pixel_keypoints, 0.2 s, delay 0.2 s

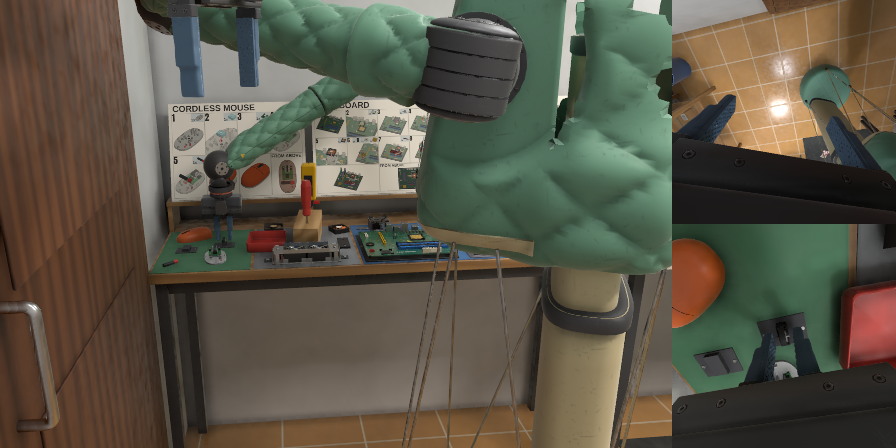R -328 34 1757, 1 95 31, 100 -4 9, 22. L -119 -152 633, 1 95 30, 32 -29 90, 110. Base. Camera 581, -1 -95 -30

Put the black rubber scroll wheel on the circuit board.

R385457500385516501391515499 L379119500415278500354292500 B500500500
